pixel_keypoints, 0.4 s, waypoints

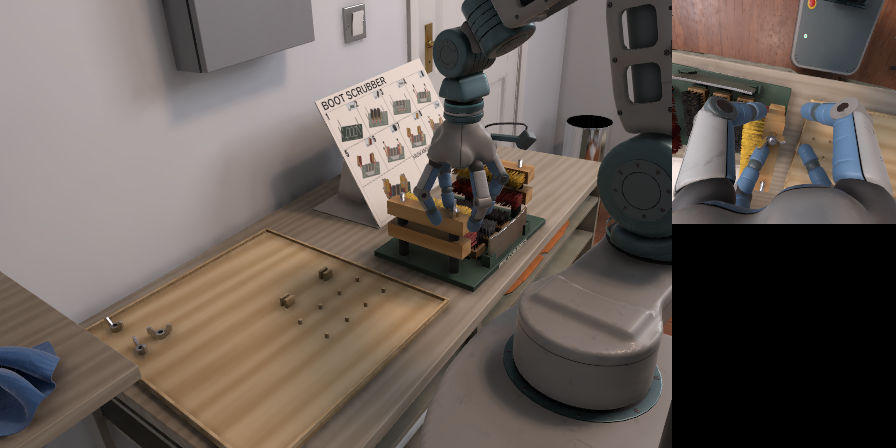R 209 -23 926, 8 88 47, -96 20 -20, 68, tips 0 -43 157, 43 0 158, 0 43 157, -44 0 158. Base. Camera 584, -8 -88 -47

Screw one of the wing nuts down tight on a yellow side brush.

R624376504642471503603484504t500511500i488500500m500489500r511500500 B500500500
